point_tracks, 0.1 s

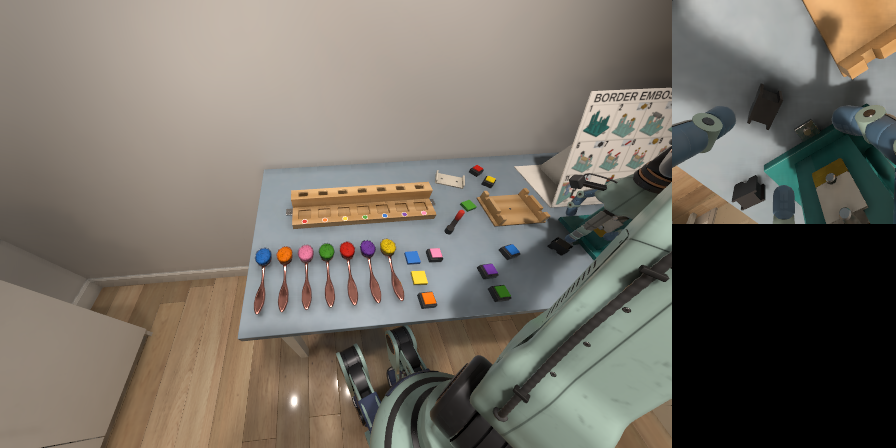R 586 8 527, 9 56 82, 86 -47 22, 78, tips 0 -47 147, 41 23 147, -41 23 147. Base. Camera 507, 0 -60 -80
0: (635.9, 192.3, 0.428)
1: (571.2, 236.6, 0.516)
2: (596.7, 217.0, 0.538)
3: (0.000, -0.047, 0.147)
4: (0.041, 0.023, 0.147)
5: (-0.041, 0.023, 0.147)
base: (0.000, 0.000, 0.000)

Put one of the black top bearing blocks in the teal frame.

0: (636.3, 192.4, 0.428)
1: (570.6, 236.3, 0.516)
2: (597.2, 217.6, 0.537)
